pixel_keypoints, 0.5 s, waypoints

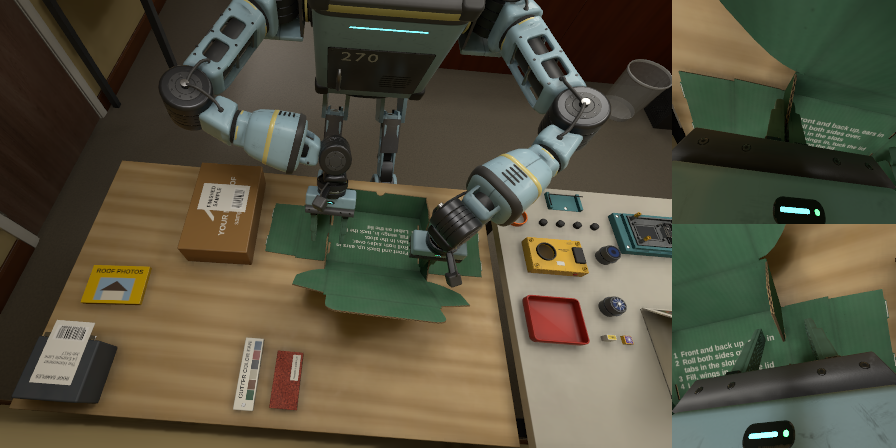R -20 30 843, -9 85 52, -99 -11 1, 56. L 211 91 826, -4 44 89, -99 -11 1, 2. Base. Camera 805, 5 -47 -88

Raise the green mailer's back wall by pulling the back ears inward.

R495448545506514540476509541 L599490568582547521589548521 B500500500
